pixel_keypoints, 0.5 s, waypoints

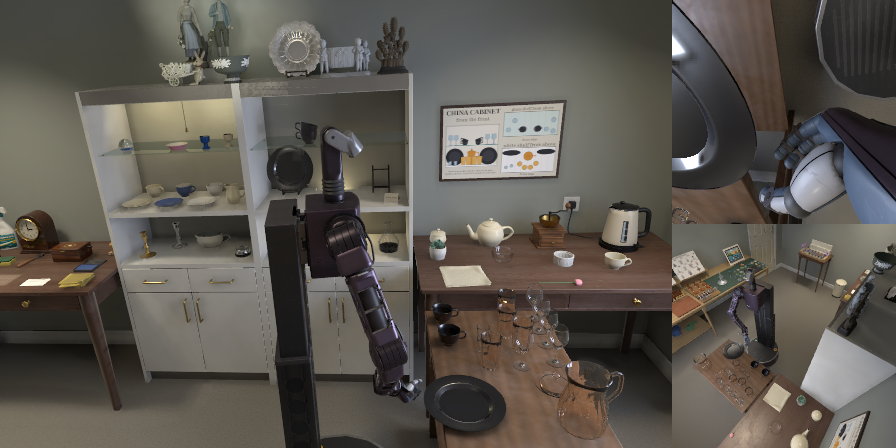R 282 553 1588, 78 -19 60, -11 89 43, 28, tips 12 19 104, 18 60 105, 3 60 105, -11 60 102, -23 62 92. Base. Camera 1790, -6 -94 -35

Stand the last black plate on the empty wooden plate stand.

R571773485596743487595756484t500505500i500495500m500495500r500495500l500495500 B500500500
